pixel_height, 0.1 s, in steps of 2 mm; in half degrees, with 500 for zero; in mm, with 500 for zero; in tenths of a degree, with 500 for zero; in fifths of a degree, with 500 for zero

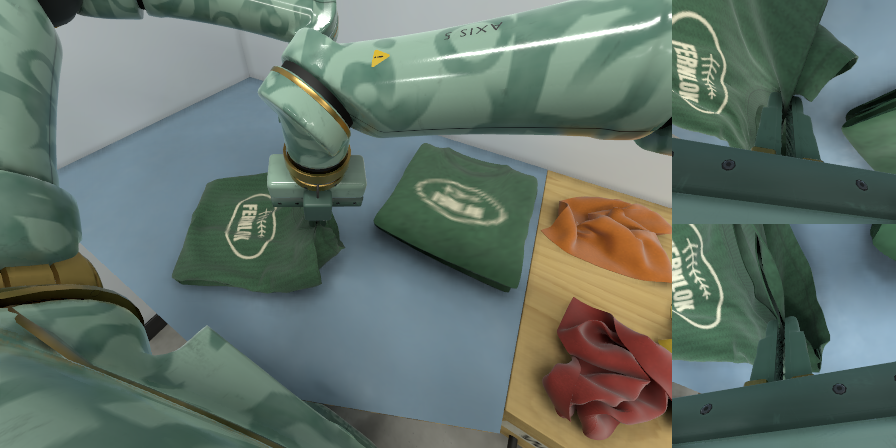R -29 299 248, -7 98 20, 100 6 6, 4. L -44 296 397, -4 98 -20, 100 6 8, 6. Base. Head 32 52. Camera 1241, 0 78 62, 100 0 0

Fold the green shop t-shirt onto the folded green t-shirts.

R316208482500499493496 L311147483501499493498 B500500500
